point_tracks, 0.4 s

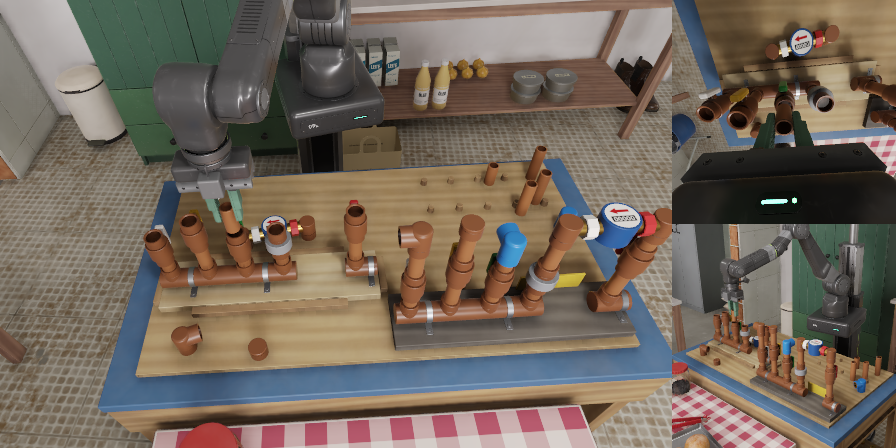R -178 -18 746, 4 66 75, 100 -6 0, 23. Base. Camera 763, -3 -66 -75
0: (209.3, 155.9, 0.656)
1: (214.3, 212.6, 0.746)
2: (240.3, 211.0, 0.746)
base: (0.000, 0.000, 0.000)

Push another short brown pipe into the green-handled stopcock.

0: (210.4, 156.7, 0.657)
1: (222.2, 212.8, 0.747)
2: (234.3, 212.0, 0.747)
